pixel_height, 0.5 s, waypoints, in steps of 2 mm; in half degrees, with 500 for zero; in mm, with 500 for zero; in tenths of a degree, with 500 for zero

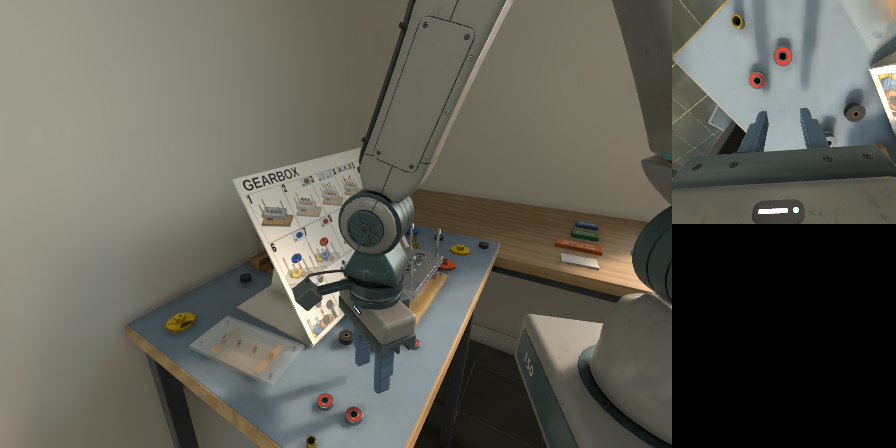R 45 346 326, 0 100 -1, -43 1 90, 40. Base. Camera 1231, -1 37 93, 100 1 0

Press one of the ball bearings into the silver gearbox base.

R363365448500490500500
